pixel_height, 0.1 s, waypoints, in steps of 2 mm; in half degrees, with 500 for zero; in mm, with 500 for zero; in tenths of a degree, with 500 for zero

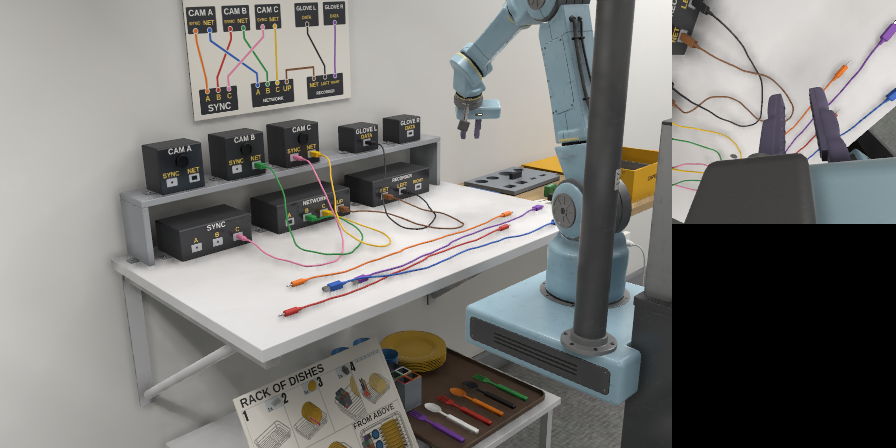R 314 324 1730, 3 91 42, 100 0 -5, 22. Base. Camera 1401, -1 30 95, 100 4 0

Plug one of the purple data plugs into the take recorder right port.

R464132539500499500499 B500478500
